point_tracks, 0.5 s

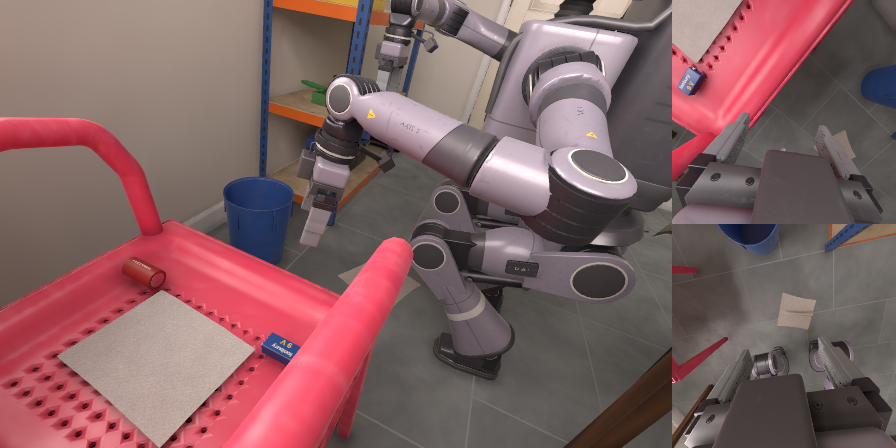R 132 -344 885, -15 83 54, 42 -44 79, 94. L -44 -7 569, -33 79 52, -6 -56 82, 94. Camera 842, 15 -83 -54
0: (396.1, 42.5, 0.820)
1: (378.0, 96.2, 0.840)
2: (391.1, 90.4, 0.930)
10: (332.0, 155.8, 0.507)
11: (309.4, 201.9, 0.616)
12: (309.5, 239.0, 0.522)

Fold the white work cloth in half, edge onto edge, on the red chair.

0: (396.2, 42.4, 0.820)
1: (378.0, 96.2, 0.840)
2: (391.1, 90.4, 0.930)
10: (296.3, 171.5, 0.462)
11: (258.1, 221.4, 0.547)
12: (275.4, 262.4, 0.471)
